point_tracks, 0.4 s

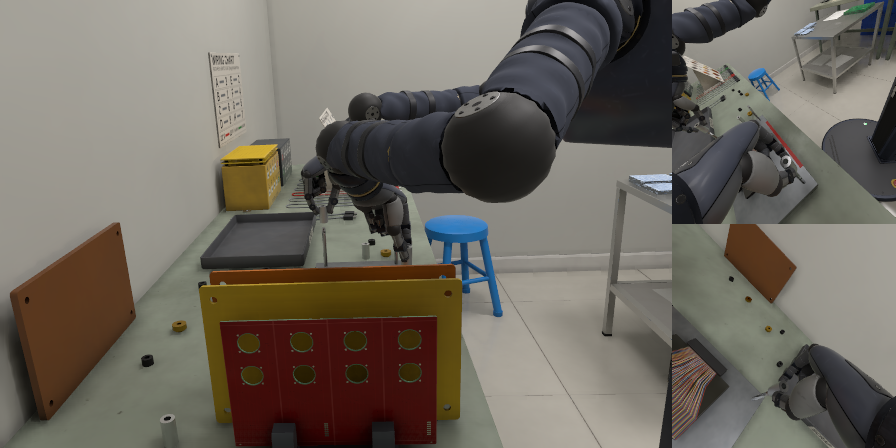R -27 -34 1153, 6 96 29, -98 10 -14, 4, tips 16 34 124, 16 61 125, 6 45 62, -10 43 55, -22 42 51. L 112 43 879, 29 94 20, -31 29 -90, 4, tips 16 -34 124, 15 -61 125, 6 -45 63, -10 -42 56, -22 -42 51. Base. Camera 448, -5 -96 -29
0: (318.3, 150.9, 1.118)
1: (327.7, 206.6, 1.154)
2: (316.7, 207.7, 1.151)
3: (0.016, 0.034, 0.124)
4: (0.016, 0.061, 0.125)
5: (0.006, 0.045, 0.062)
6: (-0.010, 0.043, 0.055)
7: (-0.022, 0.042, 0.051)
10: (383.7, 178.9, 0.855)
11: (402.5, 252.1, 0.868)
12: (405.5, 247.1, 0.890)
13: (0.016, -0.034, 0.124)
14: (0.015, -0.061, 0.125)
15: (0.006, -0.045, 0.063)
16: (-0.010, -0.042, 0.056)
17: (-0.022, -0.042, 0.051)
base: (0.000, 0.000, 0.000)

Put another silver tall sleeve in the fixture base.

0: (318.9, 155.7, 1.122)
1: (327.0, 211.2, 1.158)
2: (317.7, 212.0, 1.155)
3: (0.016, 0.045, 0.121)
4: (0.018, 0.049, 0.121)
6: (-0.011, 0.044, 0.055)
7: (-0.022, 0.042, 0.050)
10: (382.2, 185.2, 0.857)
11: (402.1, 257.3, 0.872)
12: (404.6, 253.0, 0.890)
13: (0.016, -0.044, 0.120)
14: (0.017, -0.050, 0.122)
16: (-0.011, -0.042, 0.056)
